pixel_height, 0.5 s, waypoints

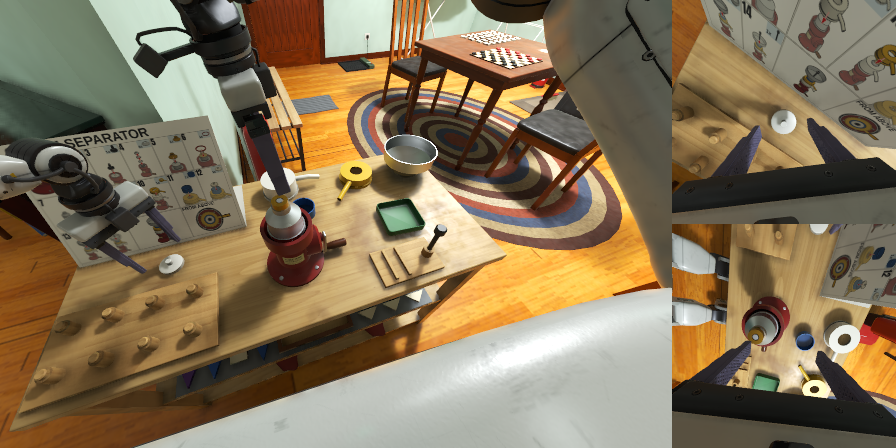R -120 268 354, 10 99 4, -40 0 92, 120. L -431 464 283, 0 100 0, 44 0 90, 85. Base. Head -15 52. Camera 520, 0 78 62, 100 0 0

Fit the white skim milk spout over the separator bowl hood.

R272152230515435483500 L156250056 B500500500
